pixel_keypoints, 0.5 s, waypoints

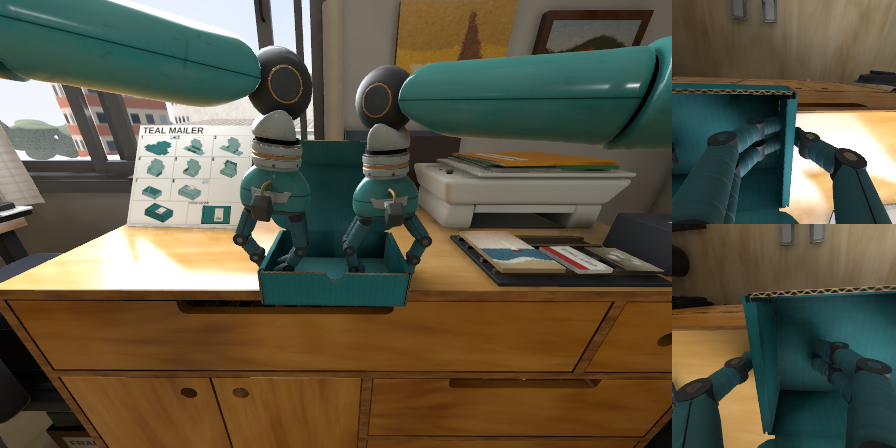R 78 68 370, 8 92 39, -100 7 3, 58, tips 0 -38 145, 12 38 147, -12 38 147. L -95 60 351, -14 91 40, -99 -13 -4, 4, tips 0 12 143, 12 -9 144, -12 -9 144. Base. Head 0 23. Camera 230, 0 -92 -39

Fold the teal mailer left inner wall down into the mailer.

R548450492591555486509566496t500478500i500537497m500534498 L442450510433563509445565508t500475486i500517492m500517492 B500500500 E500499
